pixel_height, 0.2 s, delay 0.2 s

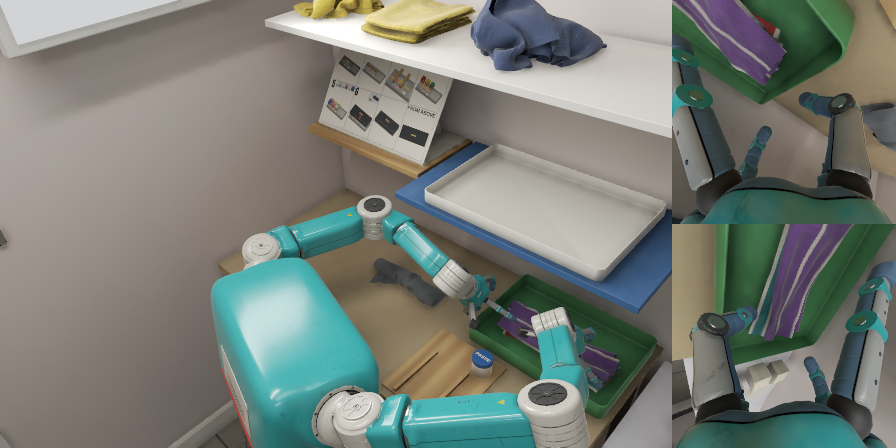R 461 1035 854, 44 81 39, 82 -54 19, 77, tips 0 -45 123, 94 0 111, 0 45 123, -95 0 110. L 300 1035 1042, 49 75 44, -62 66 -43, 47, tips 0 30 123, 96 0 108, 0 -30 123, -92 0 112. Base. Camera 1153, -5 59 80, 100 8 0

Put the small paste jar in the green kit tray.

R555348119507520514501t500500500i503500497m500500500r498500498 L464291116500500501501t500500500i500500500m500500500r496500496 B500500500
